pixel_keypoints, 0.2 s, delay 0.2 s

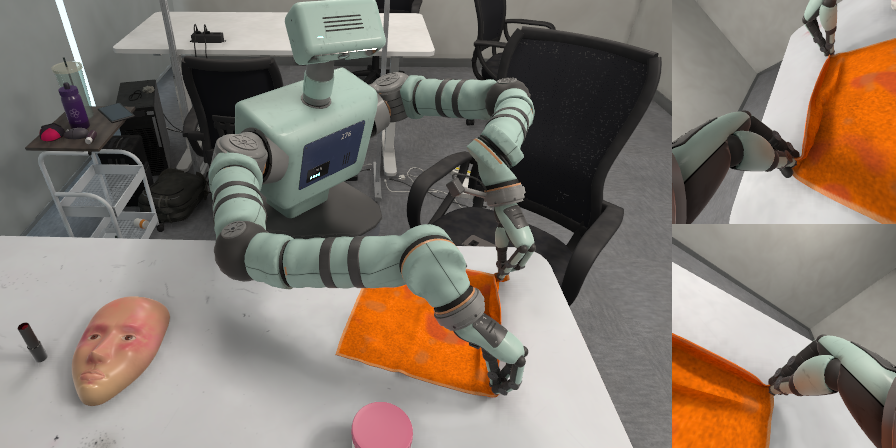R 219 213 672, 11 84 53, 78 26 -57, 0, tips 12 36 105, 18 40 105, 4 41 107. L 282 80 843, -14 84 52, -55 -50 67, 0, tips 12 -40 104, 19 -44 106, 4 -31 101. Camera 603, 0 -80 -61

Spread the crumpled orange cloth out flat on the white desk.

R675646506661738504675748504t503524490i498486494m500491495 L694488504665571506676584502t503482492i497517492m500499500
